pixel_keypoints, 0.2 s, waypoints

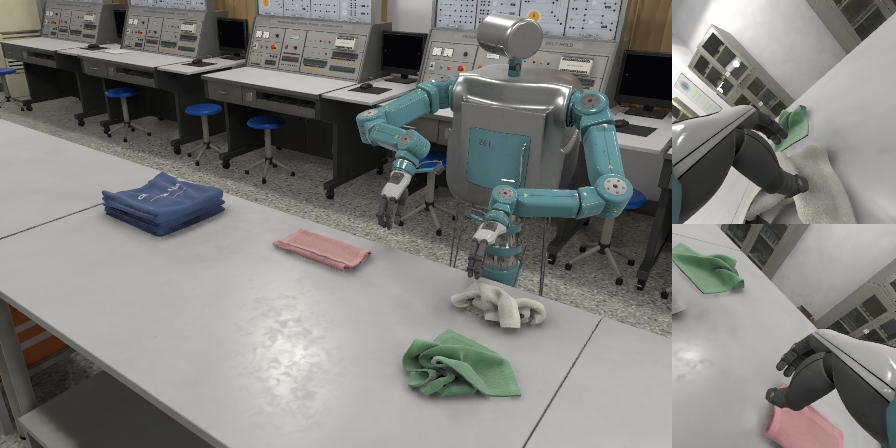R 154 -5 1559, -5 93 36, -61 26 -75, 30, tips 15 24 124, 21 69 126, 4 69 125. L 351 121 1432, -19 98 1, 40 7 91, 65, tips 15 -7 124, 21 -87 125, 4 -87 125. Base. Camera 1598, 0 -91 -42

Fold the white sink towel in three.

R559433499561491502549500498t500499500i500501500m500500500 L647507513640578508636574503t500500500i500500500m500500500 B500500500
